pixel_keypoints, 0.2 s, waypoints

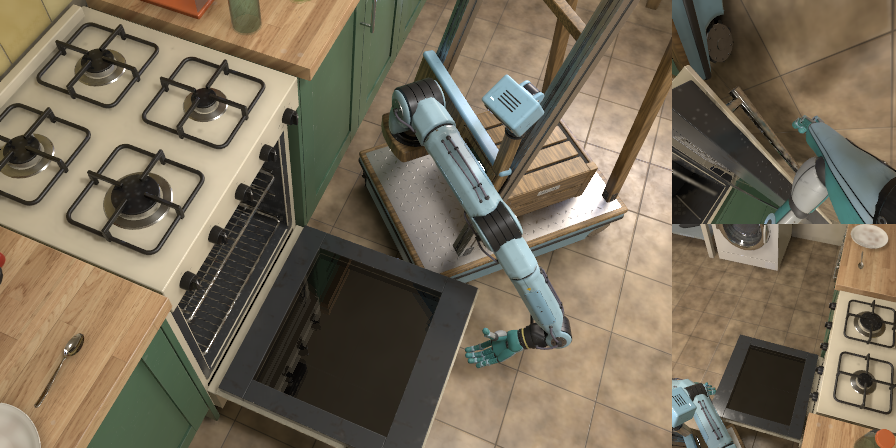R 391 339 1869, -99 -1 -13, -11 51 85, 96, tips 15 -37 106, 21 130 107, 4 130 108, -13 131 104, -30 124 85. Camera 2012, 1 -51 -86

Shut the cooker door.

R665672517637659509620682507t499500500i500500500m500500500r500500501l500501498
